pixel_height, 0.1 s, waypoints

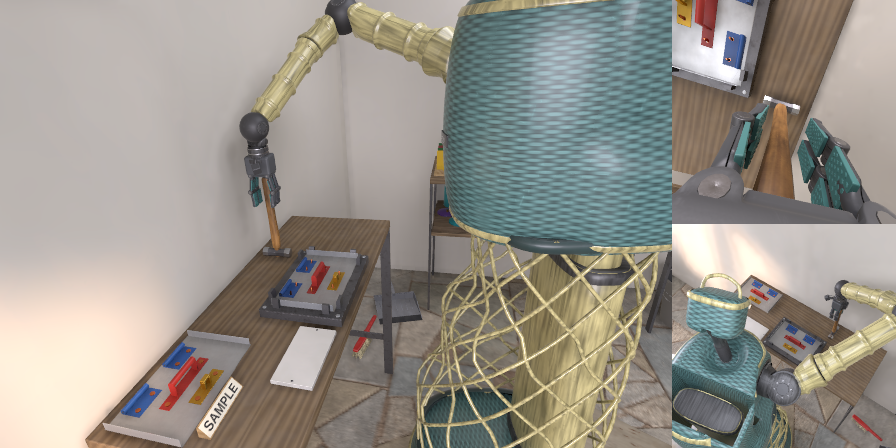R -259 449 1210, 0 100 1, -96 0 27, 49. Base. Camera 664, -3 41 91, 100 8 0

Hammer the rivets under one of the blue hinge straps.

R265198216499501500460 B500500500
